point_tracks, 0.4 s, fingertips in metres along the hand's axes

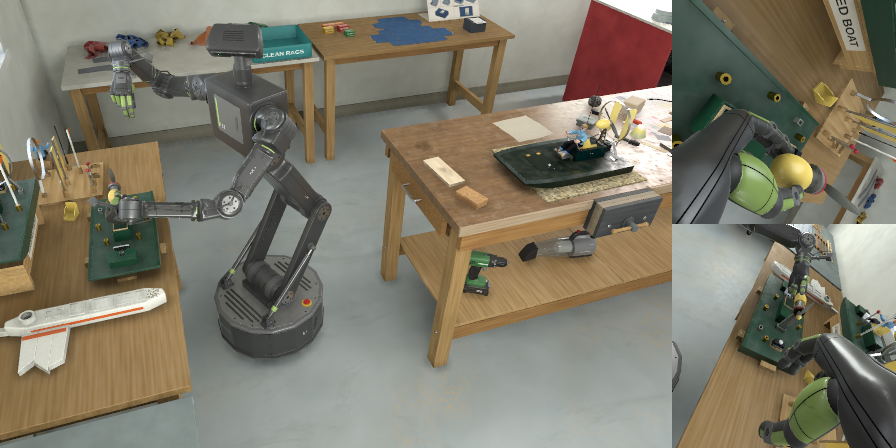R -776 -433 2040, 0 79 62, 13 61 -78, 64, tips 15 7 124, 24 86 125, 6 87 126, -10 41 66, -21 39 59. L -744 -82 1804, -32 -60 74, 47 -78 -42, 32, tips 15 -21 124, 23 -68 125, 7 -68 125, -10 -43 56, -22 -42 50. Base. Camera 1231, 1 -78 -62
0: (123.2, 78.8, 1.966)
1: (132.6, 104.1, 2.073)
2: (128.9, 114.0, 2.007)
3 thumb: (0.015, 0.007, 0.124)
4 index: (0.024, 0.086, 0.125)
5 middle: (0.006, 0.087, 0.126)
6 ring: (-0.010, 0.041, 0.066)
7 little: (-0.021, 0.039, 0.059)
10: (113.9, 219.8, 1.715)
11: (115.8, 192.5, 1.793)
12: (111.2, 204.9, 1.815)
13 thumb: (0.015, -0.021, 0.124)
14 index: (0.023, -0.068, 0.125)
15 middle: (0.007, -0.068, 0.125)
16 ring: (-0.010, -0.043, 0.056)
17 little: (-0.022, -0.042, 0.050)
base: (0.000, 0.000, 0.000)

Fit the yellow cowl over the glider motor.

0: (123.1, 78.8, 1.966)
1: (132.6, 104.0, 2.073)
2: (128.9, 114.0, 2.007)
7 little: (-0.022, 0.039, 0.059)
10: (112.9, 216.1, 1.717)
11: (114.7, 192.0, 1.802)
12: (111.4, 200.9, 1.817)
13 thumb: (0.016, -0.042, 0.119)
14 index: (0.022, -0.059, 0.123)
15 middle: (0.006, -0.057, 0.121)
16 ring: (-0.011, -0.043, 0.055)
17 little: (-0.022, -0.042, 0.051)
